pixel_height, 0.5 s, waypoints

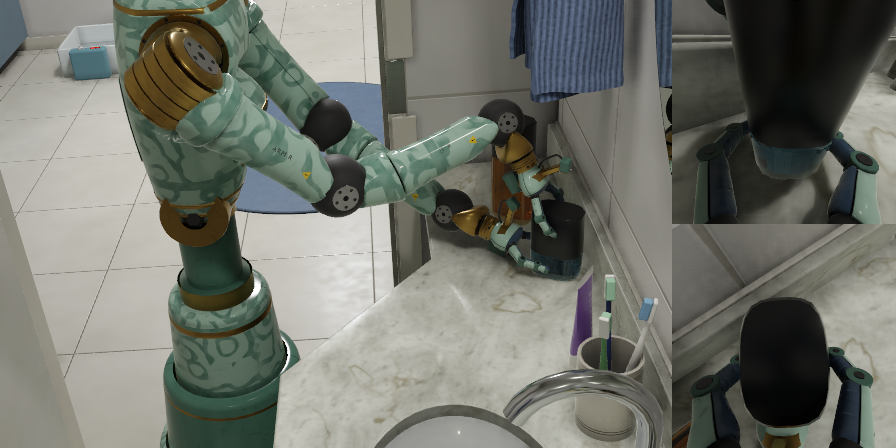R 263 712 1151, 45 85 -27, -51 1 -86, 40, tips 0 -25 95, 0 26 95. L 257 775 1159, 80 22 -56, -57 0 -82, 47, tips 0 32 97, 0 -26 97. Camera 795, -4 51 86, 100 9 0

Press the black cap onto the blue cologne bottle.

R559225078500500501509t500495500i500505500 L552257019501500501509t500506500i500494500
